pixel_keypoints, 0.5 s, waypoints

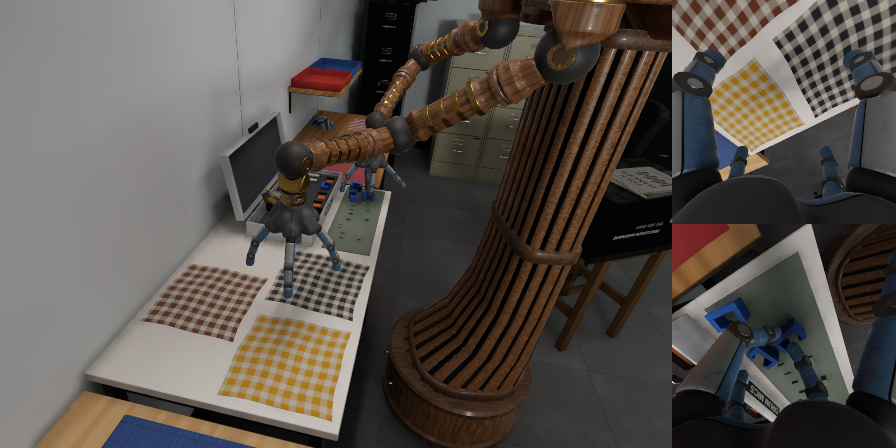R 136 -147 1702, -6 85 53, 10 53 -84, 19, tips 0 -19 179, 146 0 158, 0 20 178, -110 0 179. L -109 99 1040, -6 85 53, 2 -53 85, 195, tips 0 110 179, 110 0 179, 0 -110 179, -110 0 179. Base. Camera 1640, 6 -85 -53

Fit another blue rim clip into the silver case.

R533413506530448505531454505t500500500i500500500m500500500r500500500 L457497500 B500500500
